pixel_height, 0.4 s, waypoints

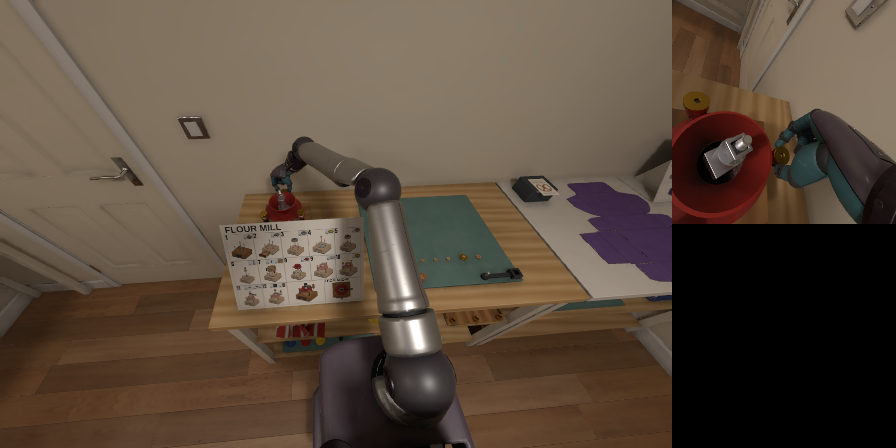R -208 600 687, 1 100 0, -91 0 42, 10, tips 9 28 125, 23 62 126, 7 45 70, -10 42 62, -21 41 56. Base. Camera 759, 0 76 65, 100 0 0

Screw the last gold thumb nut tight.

R283190158500500500490t509506498i493497498m500500499r500500500l500500500 B500500500
